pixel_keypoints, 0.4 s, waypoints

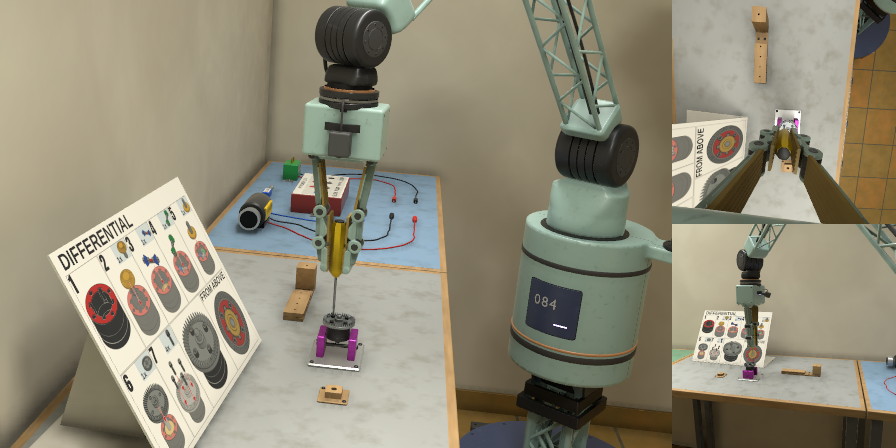R 2 50 1339, -7 96 27, 98 12 -16, 21. Base. Camera 584, 7 -96 -28

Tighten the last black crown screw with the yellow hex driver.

R506435500495546494506545506 B500500500
